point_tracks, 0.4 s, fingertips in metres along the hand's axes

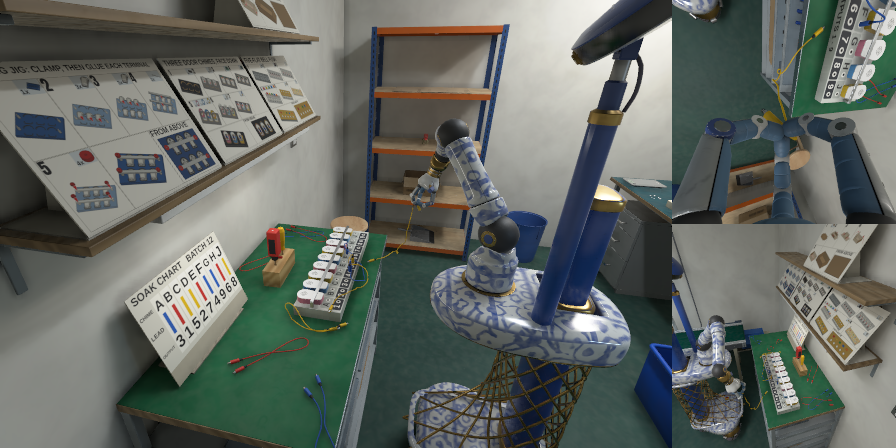R 356 -84 1556, -33 81 48, -74 -54 40, 1, tips 0 -9 130, 8 2 134, -8 2 133. Base. Camera 837, 0 -90 -43
0: (428.8, 180.0, 1.498)
1: (418.2, 205.1, 1.551)
2: (414.2, 202.5, 1.560)
3 thumb: (0.000, -0.009, 0.130)
4 index: (0.008, 0.002, 0.134)
5 middle: (-0.008, 0.002, 0.133)
base: (0.000, 0.000, 0.000)

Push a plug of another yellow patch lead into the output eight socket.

0: (428.8, 180.6, 1.499)
1: (418.1, 205.5, 1.553)
2: (414.3, 203.1, 1.561)
3 thumb: (0.000, -0.006, 0.128)
4 index: (-0.003, -0.002, 0.125)
5 middle: (0.003, -0.002, 0.125)
